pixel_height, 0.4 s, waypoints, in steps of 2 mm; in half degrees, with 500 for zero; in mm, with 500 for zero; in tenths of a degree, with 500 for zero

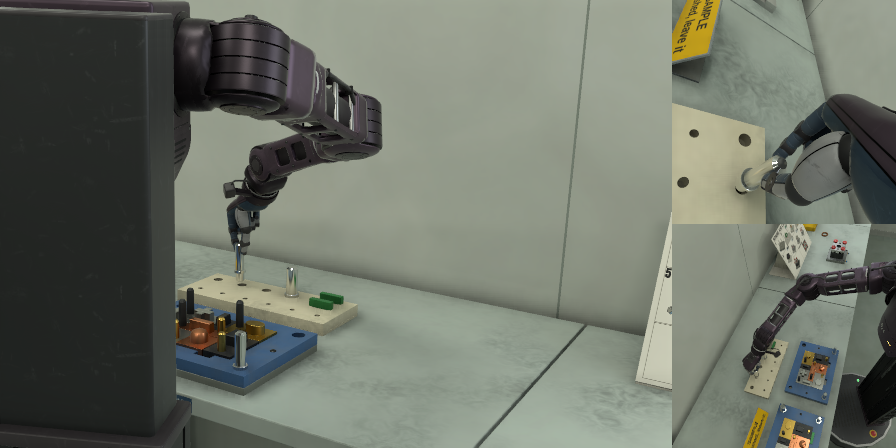R -161 454 1591, 0 100 0, -52 0 85, 5, tips 13 26 105, 14 51 106, 5 37 56, -8 35 50, -18 34 46. Base. Camera 1371, 1 25 97, 100 -3 0

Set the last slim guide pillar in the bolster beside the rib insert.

R210240473500455500495t501509498i501491497m500500499r500500499l500501499 B500500500
